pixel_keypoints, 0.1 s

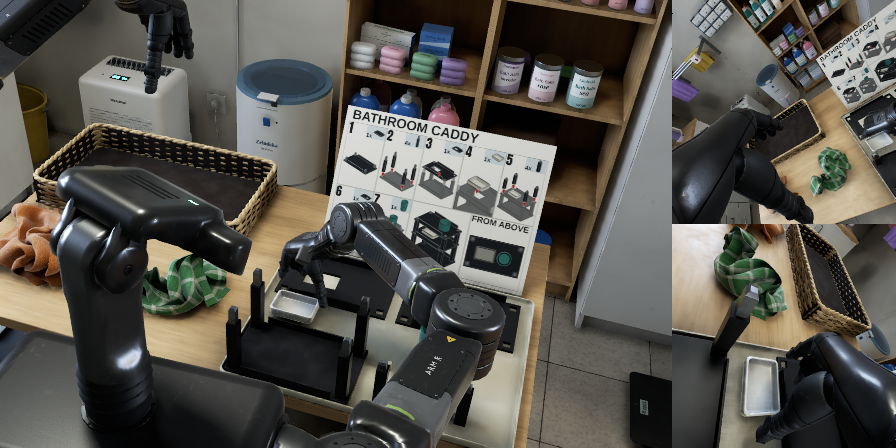R -62 114 1401, -6 81 59, -72 -45 54, 64, tips 15 -7 125, 15 101 125, 7 43 74, -10 40 65, -22 40 58. L -233 -218 1064, -6 80 60, -23 57 -79, 96, tips 15 12 123, 21 -106 124, 4 -106 125, -13 -107 122, -28 -104 102. Base. Camera 996, 6 -80 -59

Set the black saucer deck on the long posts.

R472512502483611497456570506t500499500i500500500m500501500r500500500l500500500 L327142500 B500500500
